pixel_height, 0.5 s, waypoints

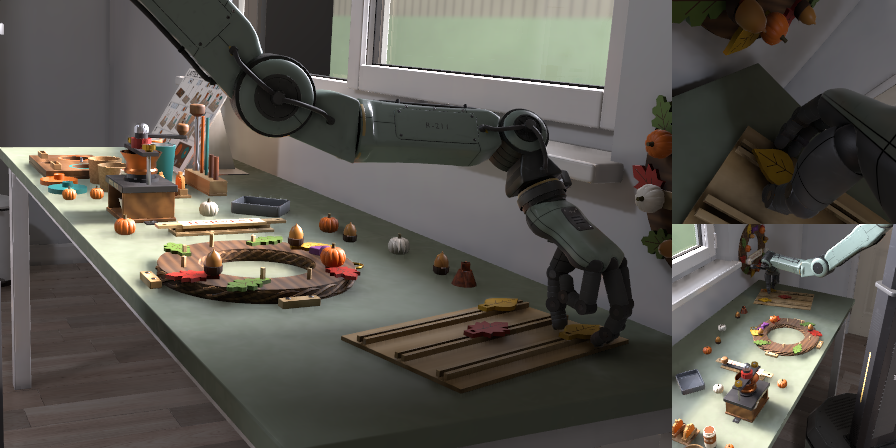R 346 353 1144, 0 100 0, 64 0 -77, 48, tips 19 23 148, 31 89 150, 8 90 150, -13 48 79. Base. Camera 380, 1 20 98, 100 -5 0

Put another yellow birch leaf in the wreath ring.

R581324027500500500489t500506500i500494500m500492499r500500500 B500500500
